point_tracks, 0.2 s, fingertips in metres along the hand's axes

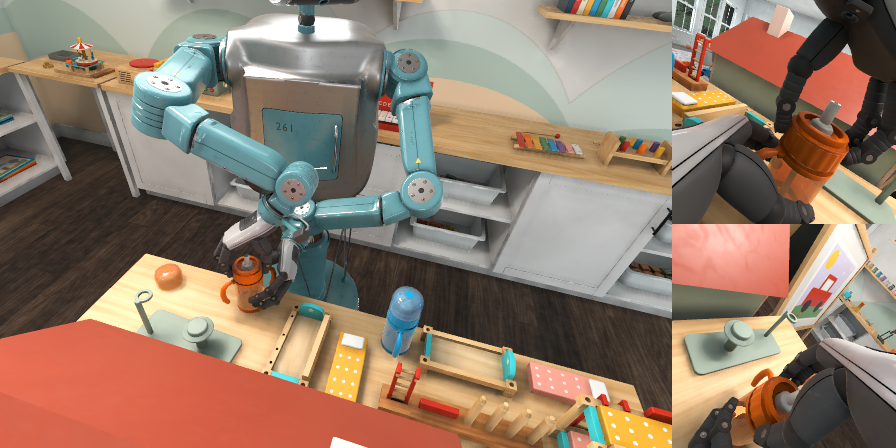R -182 92 738, -7 78 63, -99 4 -15, 53, tips 16 12 125, 21 80 125, 4 80 125. L -184 141 778, -81 56 -13, -50 -57 65, 52, tips 15 -11 124, 22 -77 125, 4 -79 125. Base. Camera 1440, 7 -78 -63
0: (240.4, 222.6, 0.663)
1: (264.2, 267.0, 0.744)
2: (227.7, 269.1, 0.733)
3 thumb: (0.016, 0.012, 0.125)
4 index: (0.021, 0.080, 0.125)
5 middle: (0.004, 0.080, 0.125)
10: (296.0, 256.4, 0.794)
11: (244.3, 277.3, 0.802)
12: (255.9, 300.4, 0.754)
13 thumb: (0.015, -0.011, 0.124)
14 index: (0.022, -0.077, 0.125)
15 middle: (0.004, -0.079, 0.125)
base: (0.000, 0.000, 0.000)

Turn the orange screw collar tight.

0: (239.8, 221.6, 0.662)
1: (258.4, 271.3, 0.731)
2: (233.0, 263.2, 0.744)
3 thumb: (0.017, 0.035, 0.121)
4 index: (0.020, 0.066, 0.123)
5 middle: (0.004, 0.071, 0.124)
10: (296.1, 256.7, 0.794)
11: (245.4, 279.8, 0.797)
12: (254.7, 298.2, 0.759)
13 thumb: (0.018, -0.042, 0.118)
14 index: (0.020, -0.059, 0.122)
15 middle: (0.005, -0.068, 0.123)
